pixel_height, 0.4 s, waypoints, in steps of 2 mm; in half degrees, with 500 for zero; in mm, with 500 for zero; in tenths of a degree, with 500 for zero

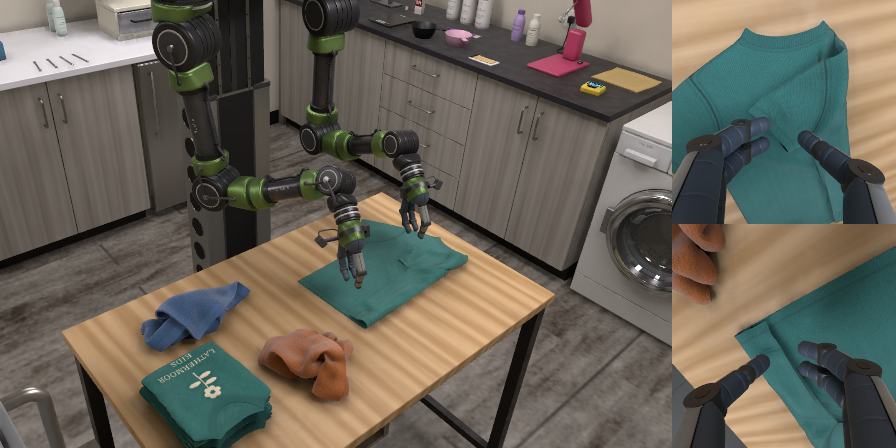R 91 946 1184, 13 98 -15, -35 18 92, 29, tips 0 -23 146, 12 23 147, -12 22 146. L 263 947 1401, 13 98 -14, 40 -18 -90, 28, tips 0 23 145, 12 -22 147, -12 -22 147. Base. Camera 1851, 3 56 83, 100 -5 0

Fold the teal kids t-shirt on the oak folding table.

R351275454502500502501t500501500i500499500m500500500 L415227454502500502501t500500500i500501500m500501500 B500500500
